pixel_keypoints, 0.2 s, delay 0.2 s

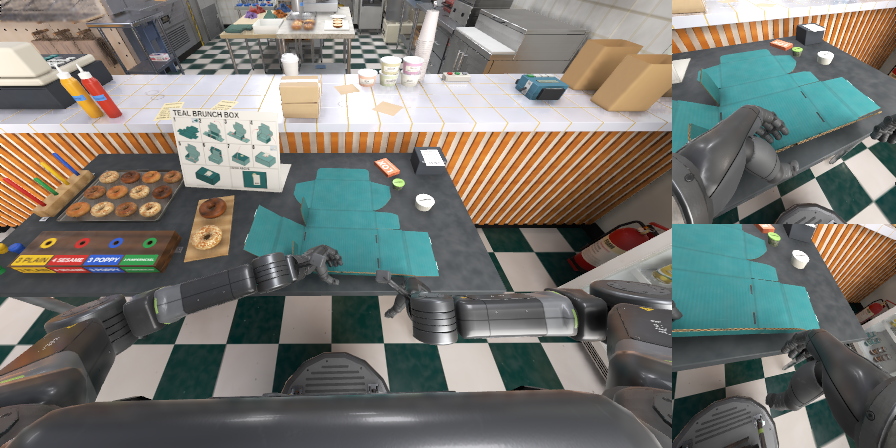R 159 205 595, -28 58 76, 58 -53 62, 70, tips 15 4 124, 21 89 126, 4 89 125, -12 89 122, -28 91 108. L 2 135 638, 57 60 57, -12 74 -66, 43, tips 15 -18 124, 21 -76 125, 4 -76 125, -12 -77 122, -27 -79 109. Base. Head -1 51. Camera 654, 0 -62 -78

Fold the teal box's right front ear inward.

R590590507555634507571595511t500500500i500500500m500500500r500499500l500500500 L473537515498582518501558508t500500500i500501500r500500500l500499500 B500500500 E501500
